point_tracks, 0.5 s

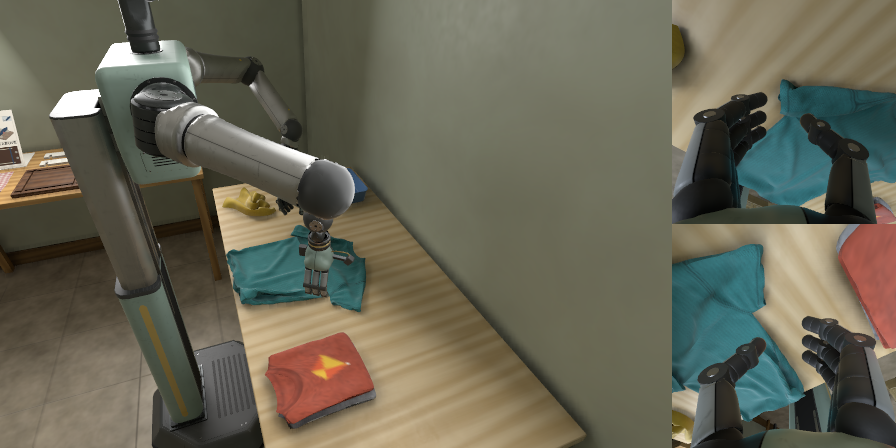R -43 172 1111, 1 80 60, -26 58 -77, 42, tips 0 -31 145, 23 29 147, 0 29 147, -23 29 147. L -158 -54 1475, 4 83 56, 90 21 -38, 39, tips 0 28 145, 23 -27 147, 0 -28 147, -23 -28 147. Base. Camera 897, 0 -82 -57
0: (318.7, 251.0, 1.040)
1: (323.2, 275.4, 1.135)
2: (316.9, 290.3, 1.088)
3: (0.000, -0.031, 0.145)
4: (0.023, 0.029, 0.147)
5: (0.000, 0.029, 0.147)
6: (-0.023, 0.029, 0.147)
10: (290.3, 180.8, 1.408)
11: (300.4, 210.3, 1.464)
12: (287.1, 207.3, 1.486)
13: (0.000, 0.028, 0.145)
14: (0.023, -0.027, 0.147)
15: (0.000, -0.028, 0.147)
16: (-0.023, -0.028, 0.147)
base: (0.000, 0.000, 0.000)

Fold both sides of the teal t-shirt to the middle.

0: (335.2, 256.7, 1.069)
1: (339.0, 279.8, 1.164)
2: (332.8, 294.0, 1.119)
3: (0.000, -0.029, 0.145)
4: (0.023, 0.028, 0.147)
6: (-0.023, 0.028, 0.147)
10: (291.6, 189.6, 1.418)
11: (301.8, 218.2, 1.474)
12: (289.2, 215.9, 1.494)
13: (0.000, 0.027, 0.145)
14: (0.023, -0.026, 0.147)
15: (0.000, -0.026, 0.147)
16: (-0.023, -0.027, 0.147)
